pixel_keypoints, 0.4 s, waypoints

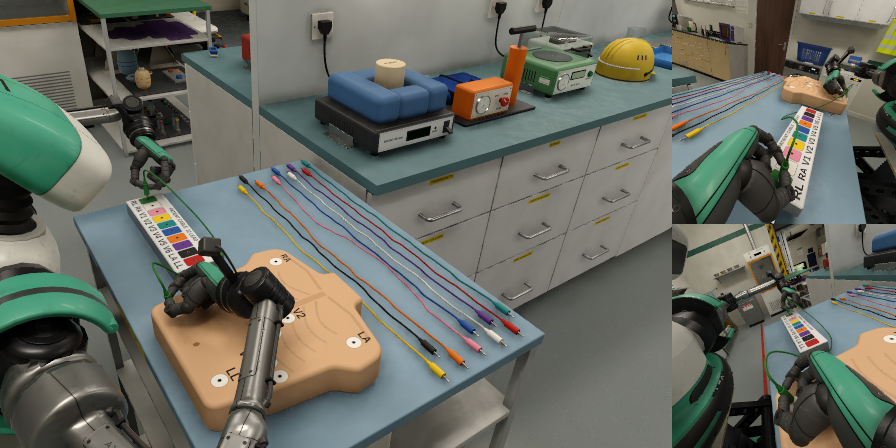R -277 127 897, -85 48 22, -8 -52 85, 1, tips 16 36 106, 18 57 108, 6 46 63, -10 43 56, -22 41 51. L -428 -73 1242, -20 95 -24, -97 -14 21, 1, tips 18 -35 106, 19 -58 108, 7 -45 62, -10 -43 56, -22 -41 51. Base. Camera 1523, 5 -84 -53

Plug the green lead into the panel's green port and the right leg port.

R390560498333620504334611499t501512494i502489493m500500500r500500500l500500500 L325380501308451501313452502t501494497i501505497m500500500r500500500l501501501 B500500500
